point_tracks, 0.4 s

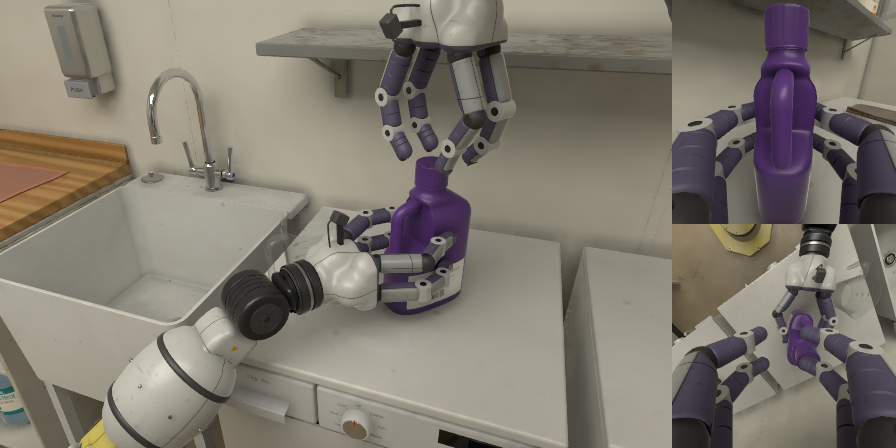R 152 -114 721, 2 87 48, -61 -37 70, 53, tips 29 -39 234, 29 40 234, -29 40 234, -29 -40 234. L 162 32 892, 85 -27 45, 52 41 -75, 77, tips 30 53 234, 29 -49 234, -29 -52 234, -29 55 234. Camera 597, -2 -87 -49
0: (443.2, 64.3, 0.663)
1: (455.7, 153.5, 0.696)
2: (418.4, 140.8, 0.747)
3: (0.029, -0.039, 0.234)
4: (0.029, 0.040, 0.234)
5: (-0.029, 0.040, 0.234)
6: (-0.029, -0.040, 0.234)
10: (369.0, 259.9, 0.839)
11: (440.0, 251.8, 0.856)
12: (405.4, 229.1, 0.929)
13: (0.030, 0.053, 0.234)
14: (0.029, -0.049, 0.234)
15: (-0.029, -0.052, 0.234)
16: (-0.029, 0.055, 0.234)

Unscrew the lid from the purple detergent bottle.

0: (443.1, 64.4, 0.663)
1: (455.9, 153.7, 0.695)
2: (418.2, 140.9, 0.747)
3: (0.029, -0.040, 0.234)
10: (368.0, 262.4, 0.810)
11: (438.2, 251.8, 0.833)
12: (408.5, 232.2, 0.894)
13: (0.029, 0.022, 0.225)
14: (0.029, -0.006, 0.220)
15: (-0.029, -0.007, 0.220)
16: (-0.029, 0.013, 0.222)
